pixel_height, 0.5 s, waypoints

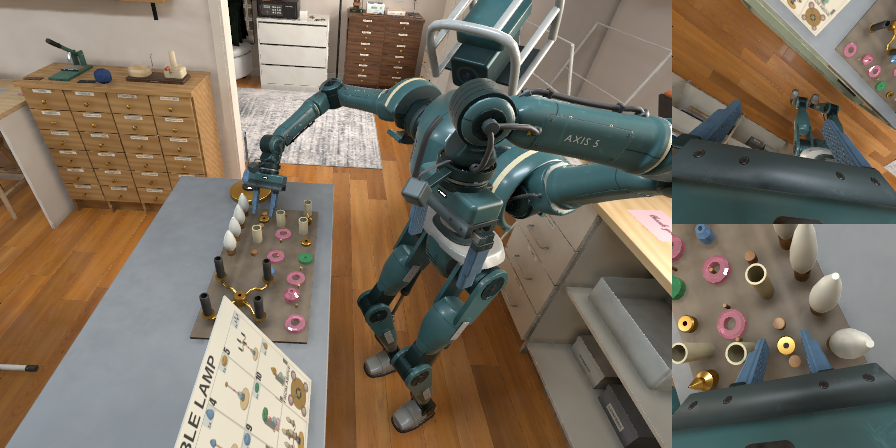R -190 716 957, -11 86 -51, -98 0 22, 44. L 170 362 406, 0 100 0, -40 0 92, 110. Base. Camera 763, 3 62 79, 100 -5 0

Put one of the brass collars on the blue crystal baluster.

R263216025500500500500 L438250401 B500500500
